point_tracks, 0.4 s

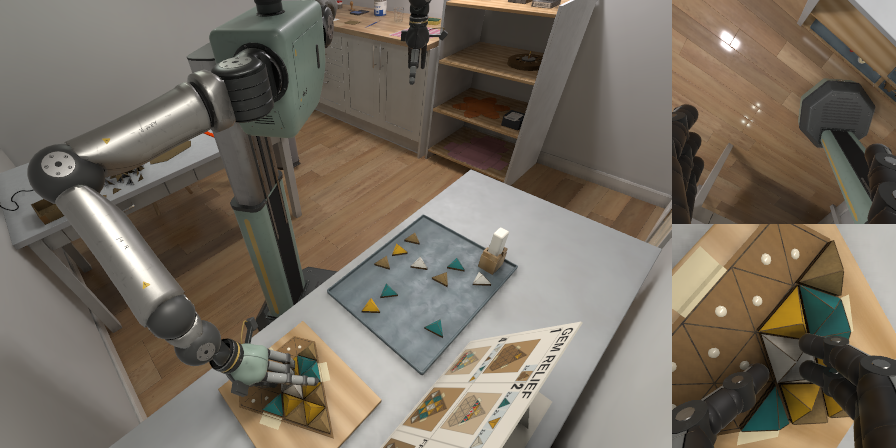R -124 343 762, 51 57 64, 86 -38 -35, 23, tips 0 -21 145, 23 21 147, 0 20 147, -23 92 138. L 279 -541 1232, 7 73 68, -26 67 -70, 126, tips 0 76 145, 23 -74 147, 0 -74 147, -23 -74 147. Base. Camera 1653, -7 -73 -68
0: (241.1, 361.9, 0.686)
1: (270.7, 381.5, 0.770)
2: (286.6, 377.0, 0.755)
3: (0.000, -0.021, 0.145)
4: (0.023, 0.021, 0.147)
5: (0.000, 0.020, 0.147)
6: (-0.023, 0.092, 0.138)
10: (416.5, 33.4, 1.151)
11: (411.3, 78.4, 1.181)
12: (415.6, 63.5, 1.283)
13: (0.000, 0.076, 0.145)
14: (0.023, -0.074, 0.147)
15: (0.000, -0.074, 0.147)
16: (-0.023, -0.074, 0.147)
base: (0.000, 0.000, 0.000)

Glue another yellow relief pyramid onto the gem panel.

0: (260.0, 335.8, 0.684)
1: (284.2, 357.5, 0.772)
2: (301.4, 349.7, 0.763)
3: (0.000, -0.022, 0.145)
5: (0.000, 0.021, 0.147)
6: (-0.023, 0.102, 0.130)
10: (416.4, 33.3, 1.151)
11: (411.1, 78.3, 1.181)
12: (415.5, 63.4, 1.283)
